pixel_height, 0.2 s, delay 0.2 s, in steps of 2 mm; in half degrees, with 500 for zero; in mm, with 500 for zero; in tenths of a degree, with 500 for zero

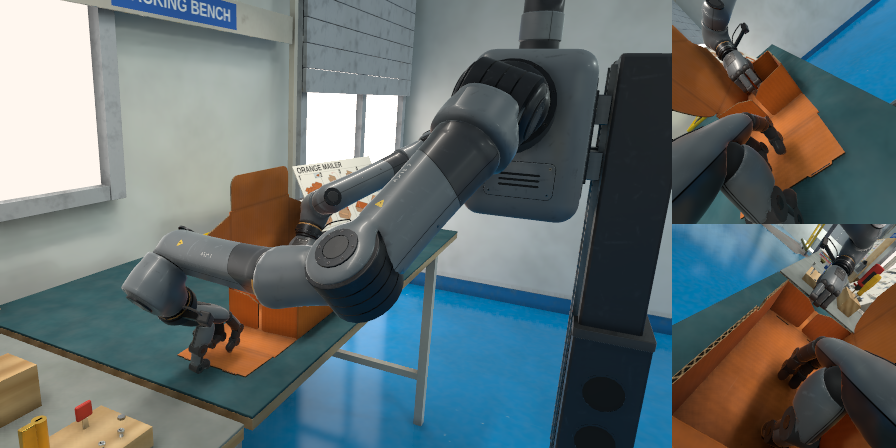R -67 460 1128, 1 100 0, -47 0 -88, 51, tips 17 12 124, 27 80 124, 6 80 124, -13 41 67. L -199 469 838, 5 99 10, -39 11 -91, 26, tips 17 -17 108, 27 -76 109, 6 -43 74, -13 -40 67. Base. Camera 1299, 1 24 97, 100 -4 0

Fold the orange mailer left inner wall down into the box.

R300299414500500500501t500501500i500500500m500501500r500500500 L219360410500500500501t500500500i500500500m500500500r500500501 B500500500
